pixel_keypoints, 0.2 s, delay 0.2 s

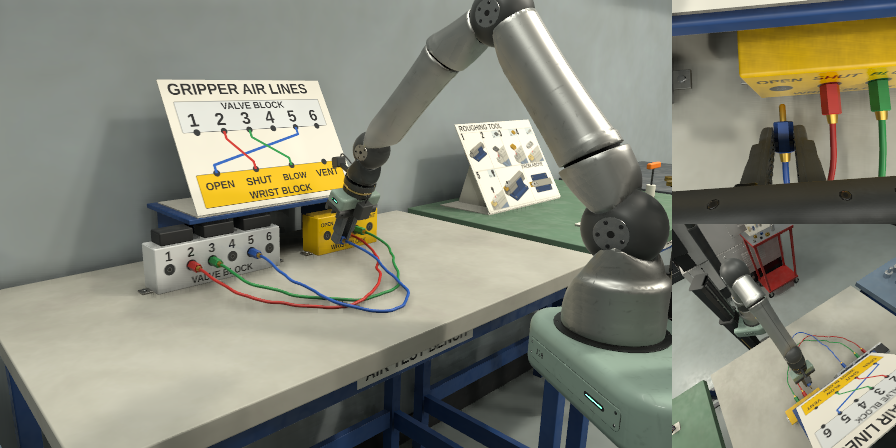R 11 28 1259, -28 80 53, 76 -16 63, 17. Base. Camera 1262, 0 -97 -24

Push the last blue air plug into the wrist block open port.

R519451502500518507506516498
